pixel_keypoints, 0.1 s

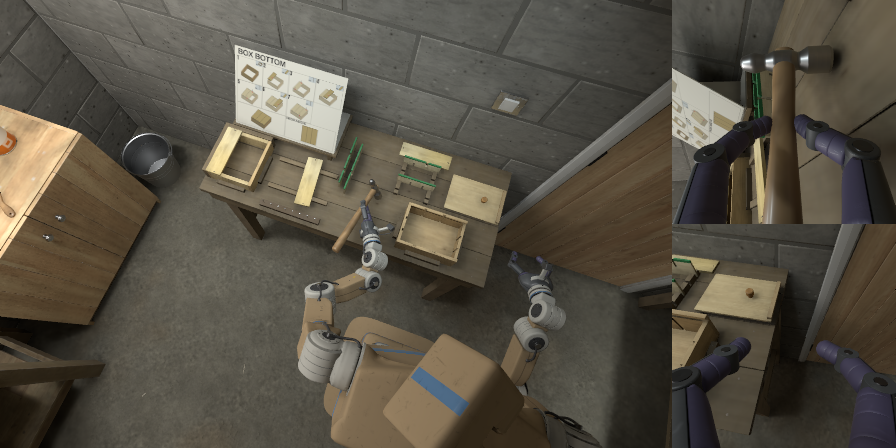R 603 107 1201, 17 -58 80, 98 20 -7, 59, tips 0 -38 146, 0 38 147. L 109 -68 1415, -9 -80 59, 34 53 77, 15, tips 0 16 145, 0 -16 146. Base. Camera 1385, -1 -31 -95

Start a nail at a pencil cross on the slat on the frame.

R698589500678545500699553500t500500500i500500500 L529512506527473497527468504t500473486i500539476 B500500500
